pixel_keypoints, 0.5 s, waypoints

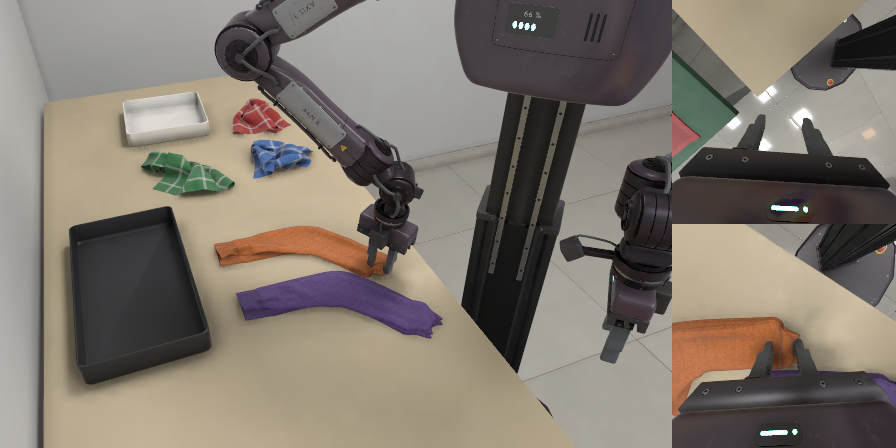R 93 82 1213, -10 75 65, 82 43 -37, 30. L 391 163 825, 0 80 60, 39 -55 74, 52. Base. Camera 803, 0 -80 -60

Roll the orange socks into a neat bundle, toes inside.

R553494501532548502548563506 L796575501 B500500500
